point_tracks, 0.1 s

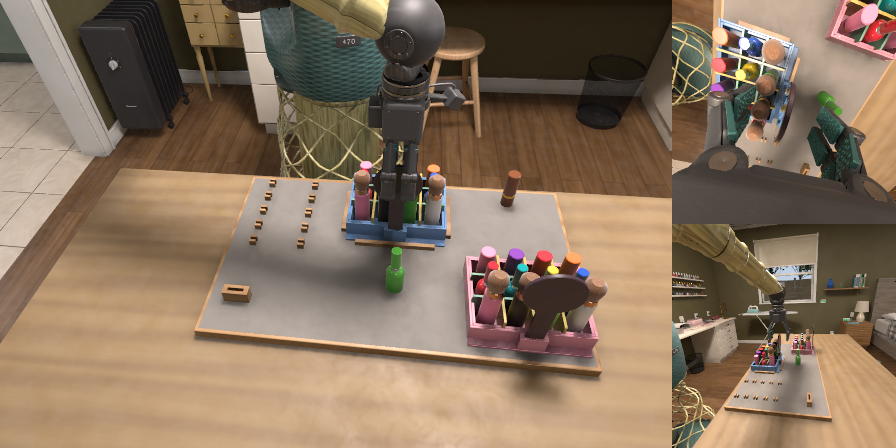R 101 -81 756, 4 69 73, -14 72 -68, 80. Camera 679, -5 -69 -72
0: (402.8, 106.7, 0.669)
1: (399.9, 152.4, 0.790)
2: (396.7, 193.6, 0.722)

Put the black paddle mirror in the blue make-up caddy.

0: (402.9, 85.4, 0.647)
1: (399.8, 135.7, 0.768)
2: (396.4, 176.6, 0.700)
